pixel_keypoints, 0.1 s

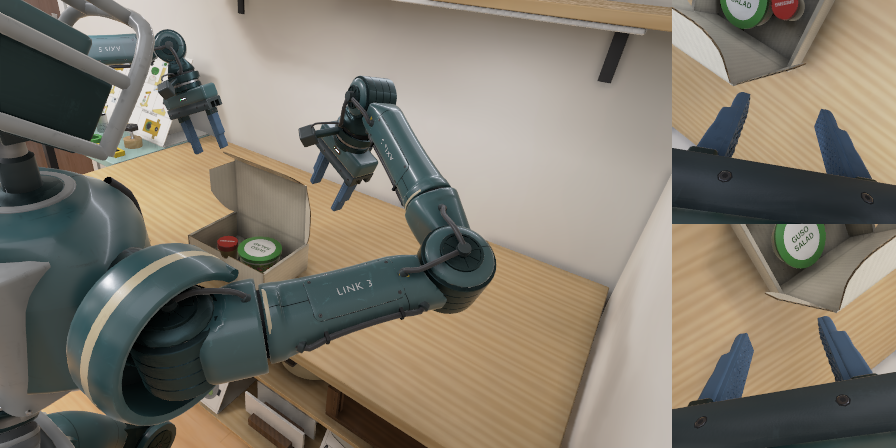R -16 -62 837, -34 62 70, -55 -74 39, 60. L -276 -172 990, 29 89 35, -89 11 45, 60. Base. Camera 597, 8 -86 -51

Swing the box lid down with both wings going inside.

R531377545505472519491426532 L367302541366388512398376531 B500500500
